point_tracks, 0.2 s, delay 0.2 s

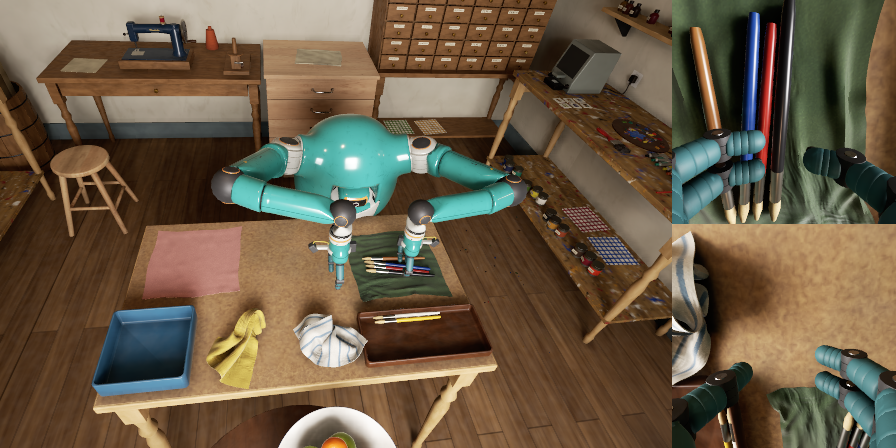R 2 151 1150, -6 76 64, -12 -65 75, 49, tips 0 -34 145, 12 33 147, -12 32 147. L 217 136 1265, -8 72 69, -2 69 -73, 26, tips 0 22 129, 12 -21 131, -12 -21 131. Base. Camera 1000, 7 -72 -69
0: (338.3, 245.1, 1.073)
1: (337.1, 284.1, 1.124)
2: (334.1, 266.4, 1.176)
3: (0.000, -0.034, 0.145)
4: (0.012, 0.033, 0.147)
5: (-0.012, 0.032, 0.147)
10: (410.9, 239.5, 1.183)
11: (403.6, 271.1, 1.249)
12: (402.1, 260.1, 1.282)
13: (0.000, 0.022, 0.129)
14: (0.012, -0.021, 0.131)
15: (-0.012, -0.021, 0.131)
base: (0.000, 0.000, 0.000)

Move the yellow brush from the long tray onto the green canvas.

0: (338.3, 245.1, 1.073)
1: (337.1, 284.1, 1.124)
2: (334.1, 266.3, 1.176)
3: (0.000, -0.033, 0.145)
4: (0.012, 0.032, 0.147)
10: (422.8, 243.8, 1.145)
11: (415.2, 277.6, 1.207)
12: (412.2, 263.3, 1.248)
13: (0.000, 0.030, 0.130)
14: (0.012, -0.028, 0.131)
15: (-0.012, -0.028, 0.131)
